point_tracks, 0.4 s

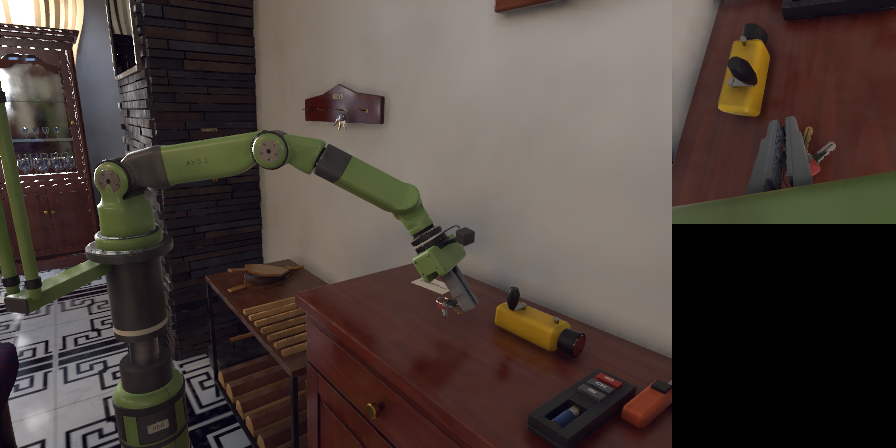R 254 158 762, 52 85 -11, -60 27 -76, 8. Camera 1216, 1 -96 -26
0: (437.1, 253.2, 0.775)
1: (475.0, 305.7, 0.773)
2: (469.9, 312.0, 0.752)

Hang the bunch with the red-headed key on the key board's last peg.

0: (421.6, 202.0, 0.799)
1: (459.8, 251.4, 0.798)
2: (454.1, 256.4, 0.786)
